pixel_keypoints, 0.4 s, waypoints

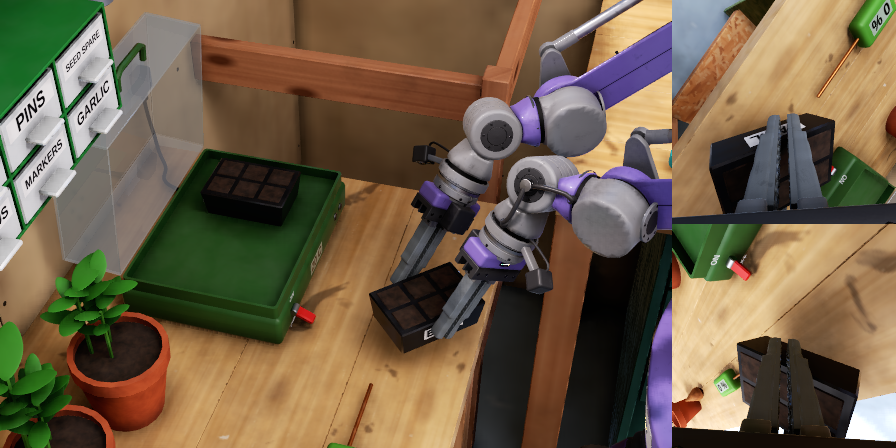R 92 73 1483, -46 83 31, 76 20 62, 6. L 142 136 1413, -46 77 44, -76 -7 -65, 6. Camera 1120, -2 -75 -66

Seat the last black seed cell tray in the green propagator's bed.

R576425491519522498537532497 L599503489540596497559601497
